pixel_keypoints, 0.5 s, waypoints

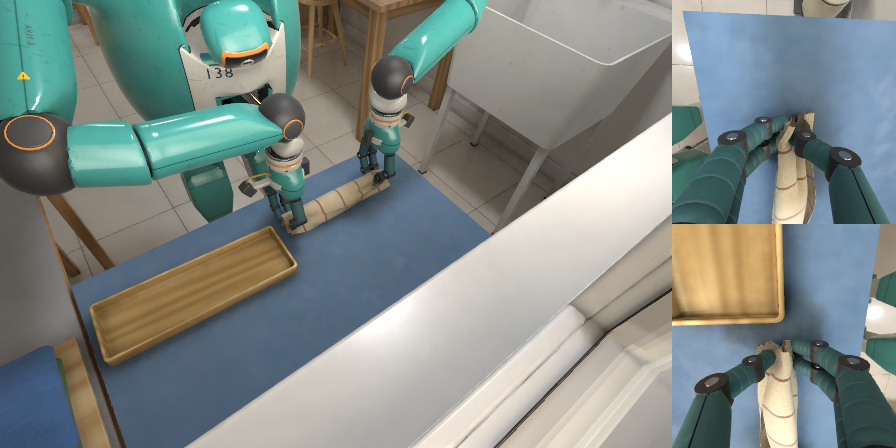R -94 -13 759, -5 62 78, -56 -66 49, 17, tips 0 -18 145, 12 16 147, -12 17 146. L 86 -109 849, -5 62 78, 57 66 -49, 0, tips 0 8 145, 12 -3 147, -12 -4 146. Base. Camera 615, 5 -62 -78

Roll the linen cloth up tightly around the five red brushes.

R449417488458498483444470496t500490500i500510500m500509500 L545361498540429499535421499t500487494i500512494m500507497 B500500500
